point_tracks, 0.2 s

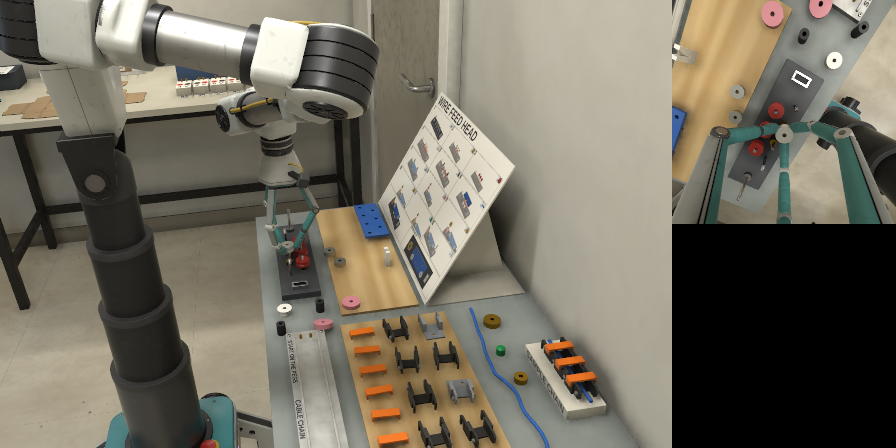R -96 42 1279, 6 87 48, -99 11 -8, 21, tips 0 -15 199, 14 9 199, -16 10 199. Camera 715, -5 -87 -49
0: (281.0, 189.9, 1.221)
1: (297.0, 242.9, 1.281)
2: (276.5, 245.1, 1.278)
3: (0.000, -0.015, 0.199)
4: (0.014, 0.009, 0.199)
5: (-0.016, 0.010, 0.199)

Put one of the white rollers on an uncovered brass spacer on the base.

0: (281.0, 190.4, 1.223)
1: (293.3, 243.6, 1.282)
2: (280.4, 245.1, 1.280)
3: (0.000, -0.003, 0.194)
4: (-0.004, -0.001, 0.192)
5: (0.001, 0.000, 0.192)
